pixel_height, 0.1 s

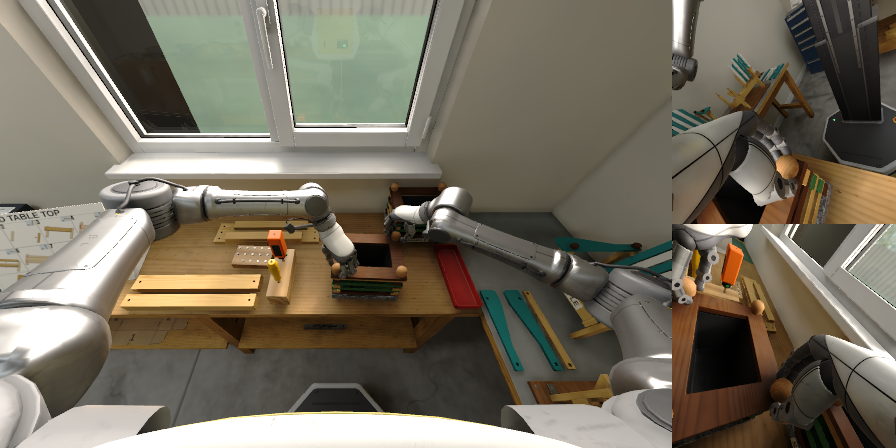R 205 600 471, 0 100 0, -72 0 70, 35, tips 14 25 134, 25 76 136, 7 76 136, -11 75 131. L 3 599 346, 0 100 0, -72 0 70, 32, tips 15 -26 134, 24 -74 135, 6 -75 135, -11 -72 131. Base. Head 0 49. Camera 787, 0 75 66, 100 0 0

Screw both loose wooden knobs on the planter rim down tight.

R395235186500500500499t500501500i500500500m499500500r500501500 L336267187500500500501t500500499i500499501m501499500r500496500 B500500500 E499500
